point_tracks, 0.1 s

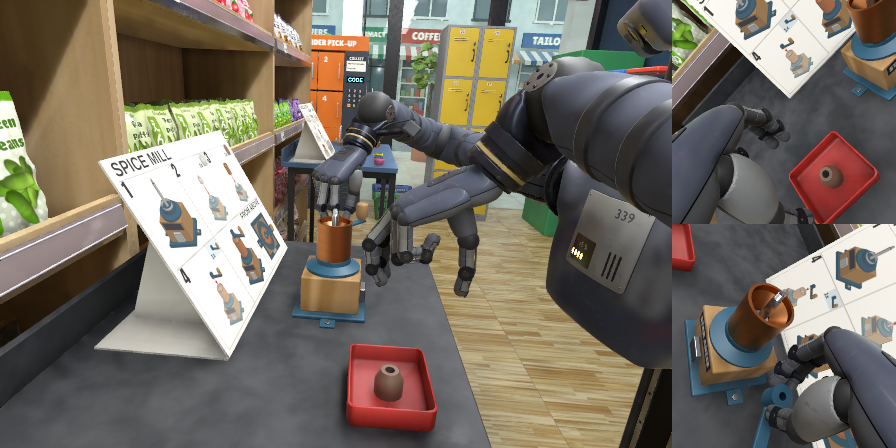R 7 -9 782, -4 95 31, -69 20 -69, 15, tips 15 30 125, 24 59 125, 6 61 125, -10 43 56, -22 42 51. L 95 60 464, -5 95 30, 96 13 -26, 71, tips 15 -3 125, 23 -89 125, 6 -90 126, -10 -40 66, -21 -39 60. Base. Camera 1198, 4 -95 -31
0: (341.6, 154.0, 0.745)
1: (345.0, 216.2, 0.794)
2: (332.1, 219.7, 0.769)
3: (0.015, 0.030, 0.125)
4: (0.024, 0.059, 0.125)
5: (0.006, 0.061, 0.125)
6: (-0.010, 0.043, 0.056)
7: (-0.022, 0.042, 0.051)
10: (433.2, 170.2, 0.427)
11: (462.3, 283.6, 0.452)
12: (380.0, 270.0, 0.476)
13: (0.015, -0.003, 0.125)
14: (0.023, -0.089, 0.125)
15: (0.006, -0.090, 0.126)
16: (-0.010, -0.040, 0.066)
17: (-0.021, -0.039, 0.060)
base: (0.000, 0.000, 0.000)

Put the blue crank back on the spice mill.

0: (340.7, 132.5, 0.702)
1: (341.5, 200.3, 0.746)
2: (333.6, 202.1, 0.732)
3: (0.018, 0.058, 0.113)
4: (0.022, 0.047, 0.120)
5: (0.005, 0.047, 0.118)
10: (433.3, 170.3, 0.427)
11: (462.2, 283.7, 0.452)
12: (380.2, 270.1, 0.475)
13: (0.015, -0.004, 0.125)
17: (-0.021, -0.039, 0.059)
